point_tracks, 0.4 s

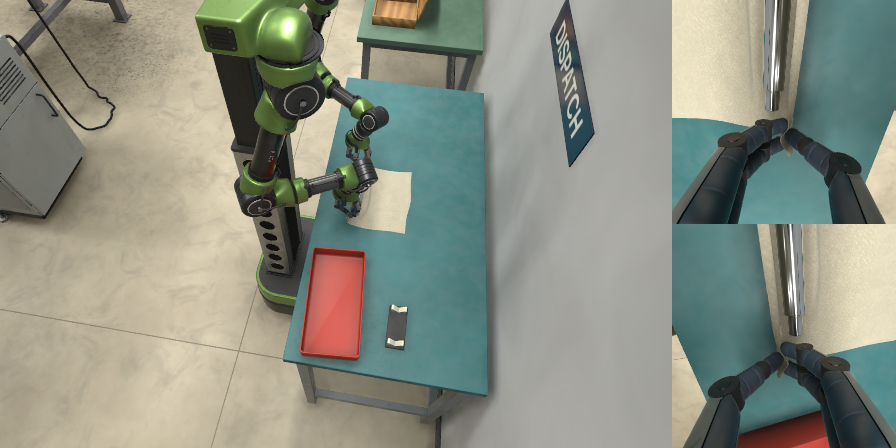R 49 -43 1545, 14 54 83, 97 9 -22, 0, tips 0 -9 146, 12 4 147, -12 4 147. L 93 -240 1666, 14 54 83, -97 -9 22, 0, tips 0 9 146, 12 -4 147, -12 -4 147. Base. Camera 2192, 0 -52 -85
0: (344.7, 190.5, 1.446)
1: (346.0, 210.6, 1.547)
2: (351.5, 211.1, 1.543)
3: (0.000, -0.009, 0.146)
4: (0.012, 0.004, 0.147)
5: (-0.012, 0.004, 0.147)
10: (356.3, 138.6, 1.567)
11: (356.8, 160.4, 1.669)
12: (361.9, 160.7, 1.664)
13: (0.000, 0.009, 0.146)
14: (0.012, -0.004, 0.147)
15: (-0.012, -0.004, 0.147)
base: (0.000, 0.000, 0.000)

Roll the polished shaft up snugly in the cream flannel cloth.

0: (354.0, 193.4, 1.446)
1: (355.9, 213.5, 1.547)
2: (361.4, 213.8, 1.541)
3: (0.000, -0.001, 0.143)
4: (0.012, -0.003, 0.144)
5: (-0.012, -0.001, 0.145)
10: (365.1, 140.5, 1.568)
11: (366.3, 162.3, 1.669)
12: (371.4, 162.4, 1.664)
13: (0.000, 0.001, 0.142)
14: (0.012, 0.003, 0.144)
15: (-0.012, 0.002, 0.144)
